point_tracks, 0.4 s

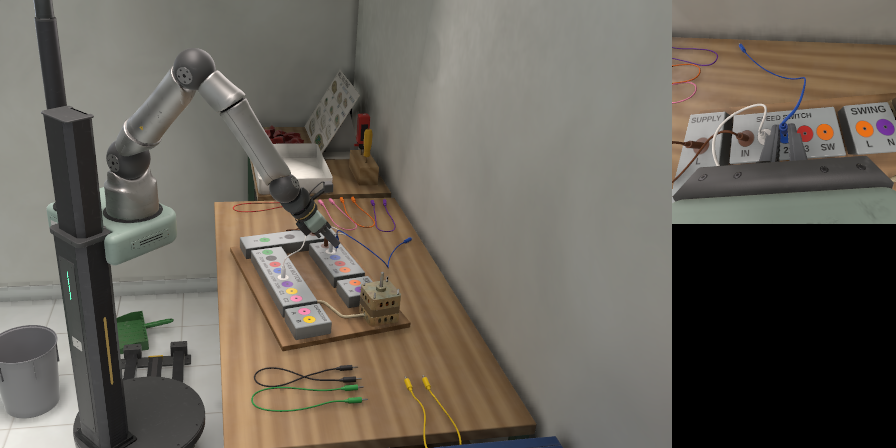R -7 45 1853, 56 62 56, 36 42 -83, 11. Base. Camera 1805, 5 -90 -43
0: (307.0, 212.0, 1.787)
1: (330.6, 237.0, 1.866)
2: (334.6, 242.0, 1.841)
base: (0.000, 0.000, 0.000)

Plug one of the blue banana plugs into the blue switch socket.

0: (306.2, 219.1, 1.795)
1: (330.4, 244.6, 1.870)
2: (333.0, 247.9, 1.854)
